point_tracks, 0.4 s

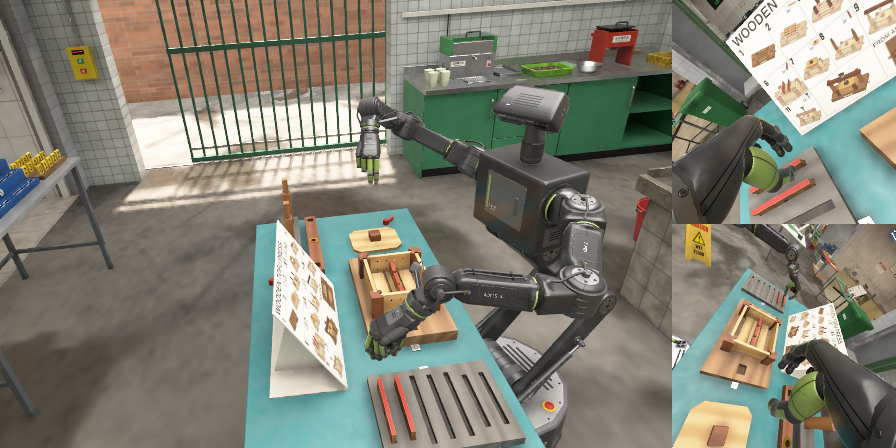R 124 -156 1465, 6 87 50, -13 50 -86, 46, tips 15 16 124, 24 77 125, 6 77 125, -10 40 66, -21 39 59. L 117 297 1041, 4 87 50, 99 -9 8, 20, tips 15 -29 124, 23 -64 125, 7 -64 126, -10 -41 66, -21 -39 60. Base. Camera 903, -6 -87 -49
0: (372.5, 140.1, 1.406)
1: (373.7, 171.2, 1.494)
2: (372.5, 179.5, 1.437)
3: (0.015, 0.016, 0.124)
4: (0.024, 0.077, 0.125)
5: (0.006, 0.077, 0.125)
6: (-0.010, 0.040, 0.066)
7: (-0.021, 0.039, 0.059)
10: (386.0, 311.3, 0.981)
11: (393.6, 350.0, 1.042)
12: (376.8, 352.0, 1.039)
13: (0.015, -0.029, 0.124)
14: (0.023, -0.064, 0.125)
15: (0.007, -0.064, 0.126)
16: (-0.010, -0.041, 0.066)
17: (-0.021, -0.039, 0.060)
base: (0.000, 0.000, 0.000)

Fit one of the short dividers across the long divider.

0: (372.4, 140.1, 1.406)
1: (373.6, 171.2, 1.494)
2: (372.4, 179.5, 1.437)
6: (-0.010, 0.040, 0.067)
10: (383.2, 344.0, 0.954)
11: (391.7, 382.0, 1.014)
12: (374.3, 384.4, 1.011)
13: (0.015, -0.030, 0.124)
